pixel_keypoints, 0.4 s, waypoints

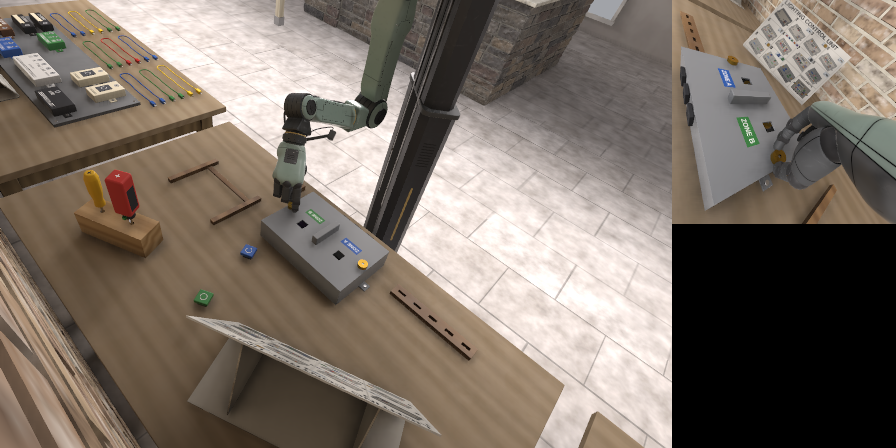R -126 -60 1093, -18 73 66, -8 65 -75, 5, tips 17 38 148, 33 73 150, 8 53 79, -13 50 70. Base. Camera 835, 17 -69 -71

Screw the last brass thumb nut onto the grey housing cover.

R461414499456465497454469503t510531488i494471486m500501498r500501498 B500500501
